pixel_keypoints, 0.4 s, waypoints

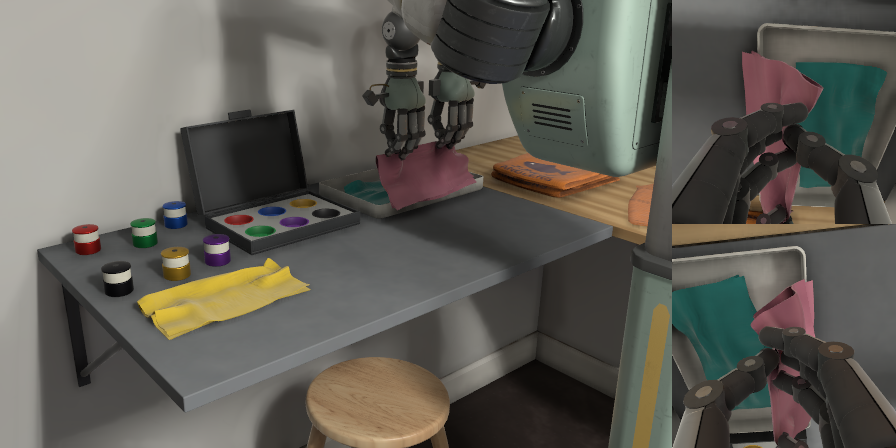R 237 -175 1476, 1 94 35, 60 27 -75, 0, tips 0 -14 144, 23 -10 141, 0 4 147, -23 -5 145. L 128 -147 1401, 2 94 35, -60 -27 75, 0, tips 0 9 144, 23 9 141, 0 -6 148, -23 7 143. Base. Camera 479, -1 -94 -35

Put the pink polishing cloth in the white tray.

R589316546584396545591399545t500523488i500498499m500484492r500492496 L541327548537410547544413547t500479488i500501499m500519491r500505497 B500500500
